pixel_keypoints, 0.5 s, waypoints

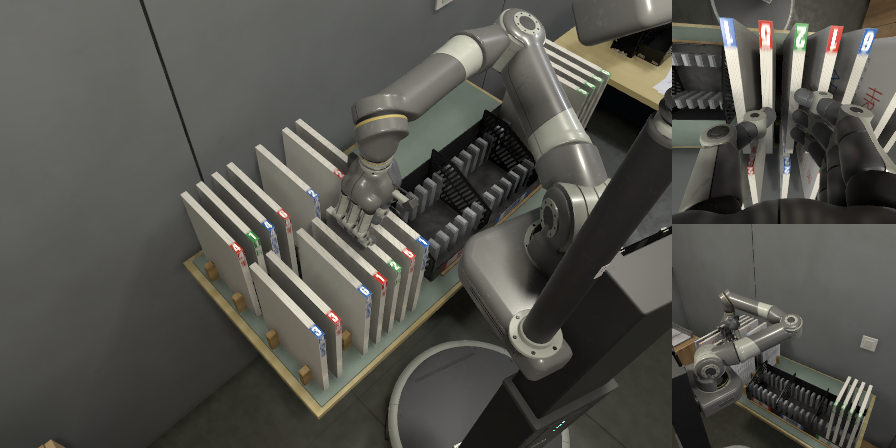R 67 -3 1118, -2 60 80, -74 53 -42, 21, tips 0 -23 176, 30 21 178, 0 21 178, -30 21 178. Base. Camera 1261, -2 -58 -82

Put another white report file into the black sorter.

R529453503532500503516519501t500500500i500500500m500500500r500500500 B500500500
